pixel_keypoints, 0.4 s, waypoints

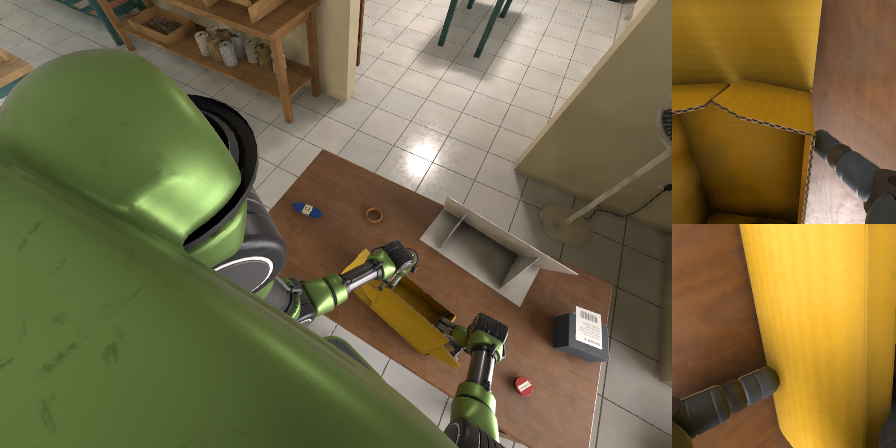R 350 368 963, -43 12 89, -58 -80 -18, 10, tips 0 -12 125, 12 15 129, -12 16 129. L 225 193 998, 1 61 79, 74 -54 41, 104, tips 0 29 146, 12 -92 134, -12 -93 134. Base. Camera 1810, 0 -48 -87

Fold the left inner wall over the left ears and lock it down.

R628670510602664509599658513t500510494i500489494m500490495 L565558508570568504550597515t500496499i500509504m500500500 B500500500
